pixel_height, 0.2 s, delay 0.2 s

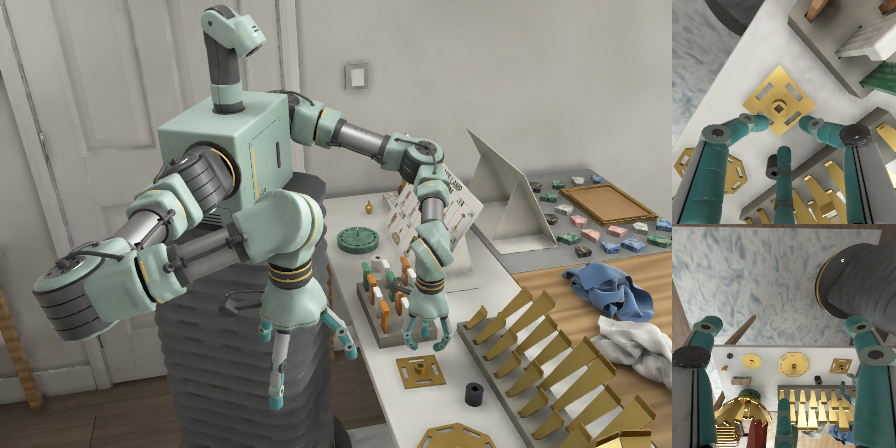R -73 597 658, 0 100 0, 30 0 95, 142, tips 0 -82 147, 71 41 147, -71 41 147. L 181 877 1023, -1 100 1, 11 -1 99, 40, tips 0 28 146, 24 -14 146, -24 -14 147. Base. Camera 969, -1 49 87, 100 3 0

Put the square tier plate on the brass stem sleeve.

R297359372500500500500 L421347076499500500501t500500500i499501500m500500500 B500500500
